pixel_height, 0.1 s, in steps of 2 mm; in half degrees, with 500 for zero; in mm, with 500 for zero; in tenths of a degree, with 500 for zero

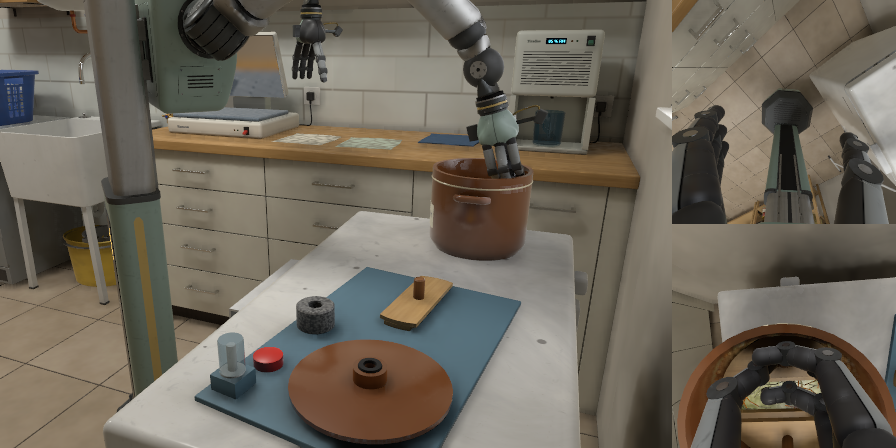R 352 273 1057, 28 95 -11, -37 0 -93, 12, tips 0 -15 145, 23 -18 118, 0 14 144, -23 -18 118. L -67 90 1563, 0 100 0, 44 0 -90, 126, tips 0 76 145, 23 -74 147, 0 -74 147, -23 -74 147. Base. Camera 1269, 0 32 95, 100 0 0

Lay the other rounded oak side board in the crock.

R509183495500500500488t500507497i500500500m500493498r500500500 L311074589500500500500 B500500500
